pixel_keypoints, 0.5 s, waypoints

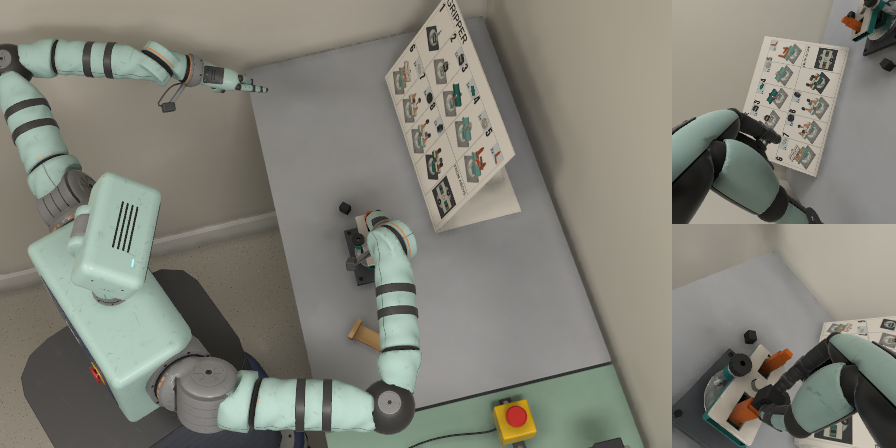R 83 33 1877, 7 45 89, -17 -87 46, 5, tips 13 26 104, 13 49 105, 6 38 53. L -193 -280 1958, 38 8 92, -92 -5 39, 61, tips 13 11 103, 13 -89 104, 5 -37 63. Base. Camera 1838, -7 -44 -89

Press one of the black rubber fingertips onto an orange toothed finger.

R538483501542531502539518501t501513496i502488495m500500500 L378279500391298499423298501t500500500i500500500m500500500 B500500500
